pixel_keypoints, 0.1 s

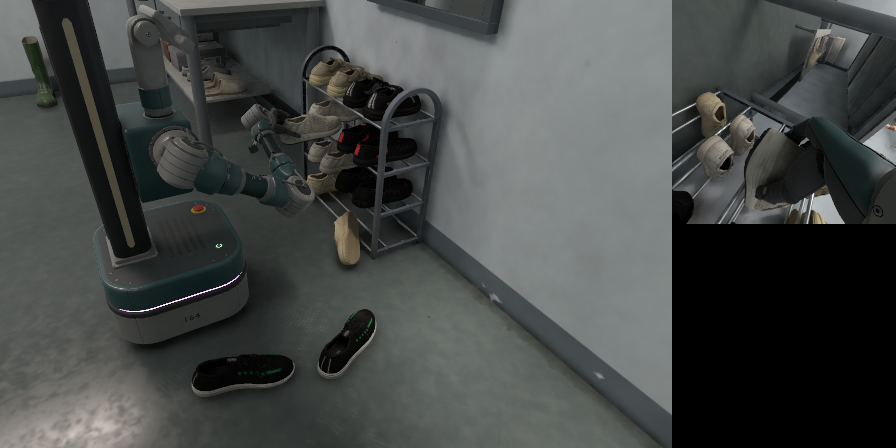R -161 -345 1649, 80 9 59, -53 -37 77, 64, tips 27 0 124, 22 82 129, 5 77 125, -13 71 122, -27 75 109. Base. Camera 1057, 2 -82 -57

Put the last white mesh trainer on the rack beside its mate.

R439344513471358516463352509t493535498i500489500m500488496r501488496l500501500 B500500500
